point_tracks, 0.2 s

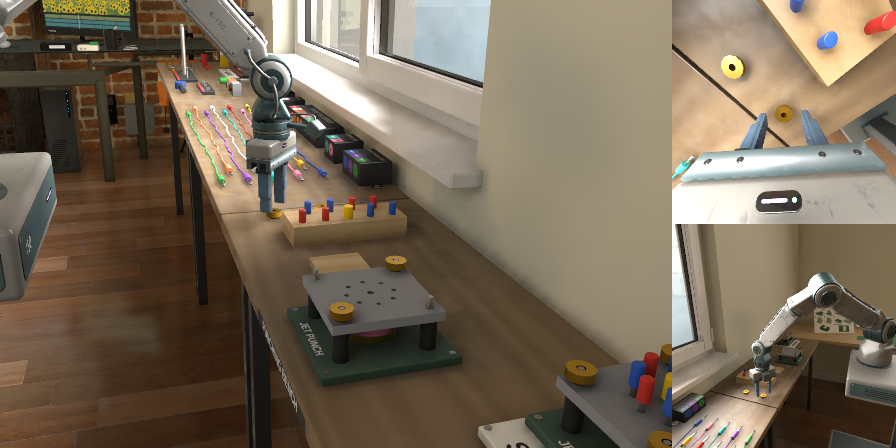R -115 -42 1227, -1 93 36, -35 33 -88, 48. Base. Camera 428, 2 -94 -35
0: (270.8, 135.6, 1.184)
1: (280.0, 194.5, 1.257)
2: (264.0, 205.8, 1.198)
base: (0.000, 0.000, 0.000)

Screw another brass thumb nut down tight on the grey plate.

0: (271.1, 145.2, 1.190)
1: (280.2, 203.4, 1.262)
2: (264.3, 215.0, 1.203)
